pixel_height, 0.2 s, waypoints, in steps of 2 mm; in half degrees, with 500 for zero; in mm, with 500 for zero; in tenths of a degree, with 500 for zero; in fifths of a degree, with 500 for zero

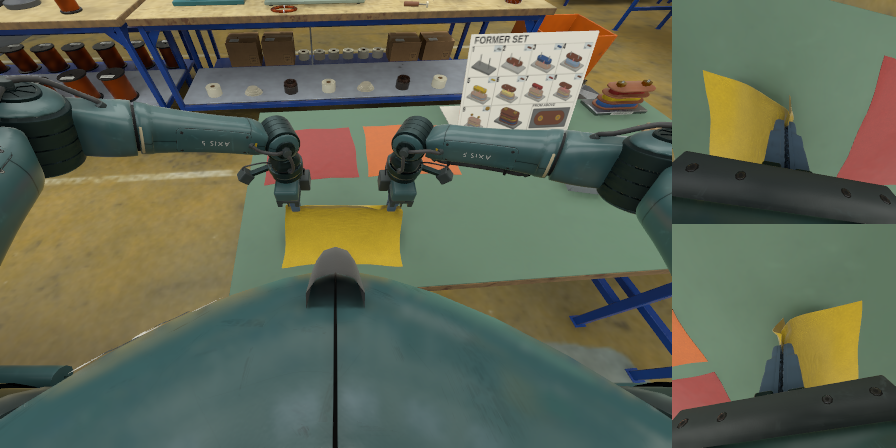R 138 494 402, 0 100 8, 0 8 -100, 2. L -100 494 402, 1 100 8, -1 -8 100, 2. Base. Head 0 55. Camera 1420, 0 82 57, 100 0 0

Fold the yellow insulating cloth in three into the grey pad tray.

R393200475503500500501 L293200475503500500501 B500500500 E501500
